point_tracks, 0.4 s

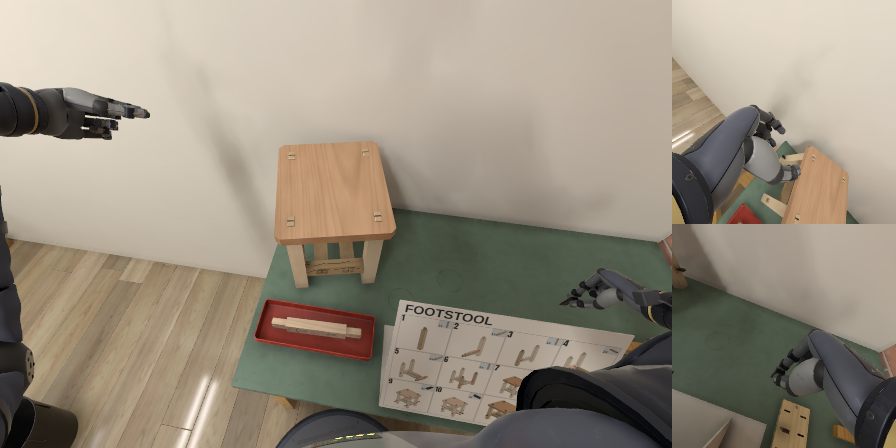R 534 165 707, -35 50 79, 19 -79 59, 0, tips 15 35 125, 17 51 125, 6 45 63, -10 43 56, -22 42 51. L -340 -192 537, 79 -6 61, 59 34 -73, 37, tips 15 -11 125, 15 -82 125, 6 -43 74, -10 -40 66, -21 -39 59. Base. Head -14 54. Camera 842, 0 -59 -80
0: (632.6, 277.2, 0.612)
1: (574.9, 301.0, 0.701)
2: (572.6, 292.7, 0.712)
3: (0.015, 0.035, 0.125)
4: (0.017, 0.051, 0.125)
5: (0.006, 0.045, 0.063)
6: (-0.010, 0.043, 0.056)
7: (-0.022, 0.042, 0.051)
10: (39.3, 97.5, 0.464)
11: (137.6, 111.7, 0.516)
12: (133.2, 108.9, 0.558)
13: (0.015, -0.011, 0.125)
14: (0.015, -0.082, 0.125)
15: (0.006, -0.043, 0.074)
16: (-0.010, -0.040, 0.066)
17: (-0.021, -0.039, 0.059)
base: (0.000, 0.000, 0.000)
head: (-0.238, 0.935)

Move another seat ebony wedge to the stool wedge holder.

0: (657.1, 322.3, 0.603)
1: (597.5, 341.3, 0.693)
2: (594.9, 332.3, 0.704)
3: (0.016, 0.047, 0.121)
4: (0.018, 0.047, 0.123)
5: (0.006, 0.045, 0.064)
10: (39.2, 97.6, 0.464)
11: (137.5, 111.7, 0.516)
12: (133.1, 108.9, 0.558)
13: (0.015, -0.011, 0.124)
14: (0.016, -0.082, 0.125)
15: (0.006, -0.044, 0.074)
16: (-0.010, -0.040, 0.065)
17: (-0.022, -0.039, 0.059)
